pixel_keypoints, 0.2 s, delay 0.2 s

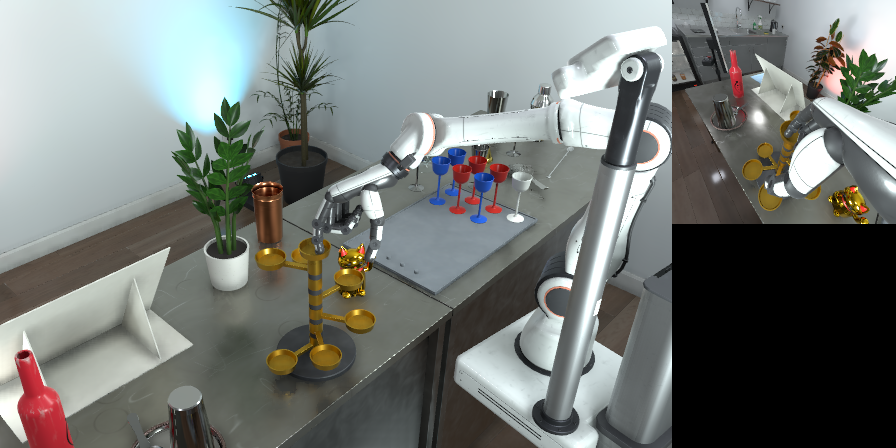R 19 54 1436, -11 98 14, -97 -13 20, 56, tips 21 14 177, 19 122 178, 9 62 105, -14 57 94, -30 55 84. Base. Camera 1115, 0 -85 -53

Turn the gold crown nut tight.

R494447520509530522477529515t500500500i502497501m500500500r500500500l500500500 B500500500
